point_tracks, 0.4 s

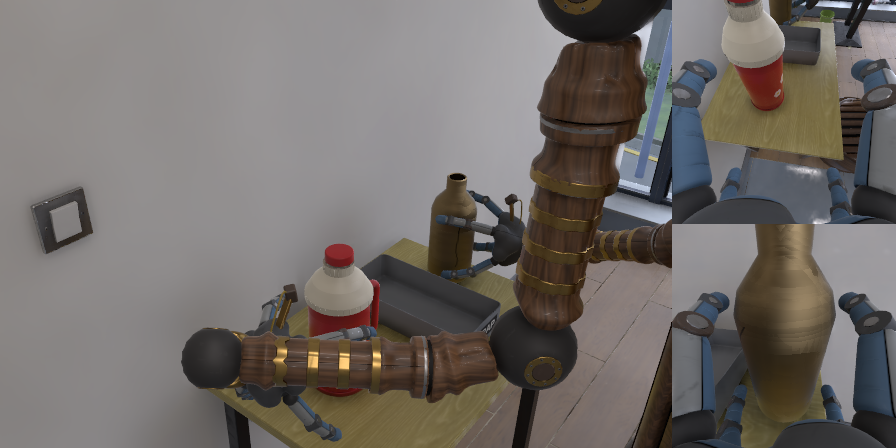R 304 25 1648, -85 -10 51, 46 32 83, 195, tips 0 -107 179, 107 0 179, 0 107 179, -107 0 179. L -46 238 1107, 41 22 89, 84 -48 -27, 195, tips 0 121 172, 120 0 172, 0 -120 172, -121 0 172. Base. Camera 981, -1 -87 -50
0: (502.5, 238.1, 1.586)
1: (441.7, 218.9, 1.559)
2: (468.1, 245.3, 1.737)
3: (0.000, -0.107, 0.179)
4: (0.107, 0.000, 0.179)
5: (0.000, 0.107, 0.179)
6: (-0.107, 0.000, 0.179)
10: (273.1, 361.3, 1.001)
11: (361.9, 335.9, 1.078)
12: (256.7, 389.6, 1.136)
13: (0.000, 0.121, 0.172)
14: (0.120, 0.000, 0.172)
15: (0.000, -0.120, 0.172)
16: (-0.121, 0.000, 0.172)
base: (0.000, 0.000, 0.000)

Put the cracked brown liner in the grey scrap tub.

0: (497.9, 238.4, 1.593)
1: (439.3, 221.6, 1.579)
2: (462.5, 244.1, 1.731)
3: (0.000, -0.094, 0.179)
4: (0.088, 0.000, 0.179)
5: (0.000, 0.088, 0.179)
6: (-0.090, 0.000, 0.179)
10: (273.2, 361.5, 1.000)
11: (362.1, 336.1, 1.078)
12: (256.8, 389.7, 1.135)
13: (0.000, 0.120, 0.172)
14: (0.121, 0.000, 0.172)
16: (-0.121, 0.000, 0.173)
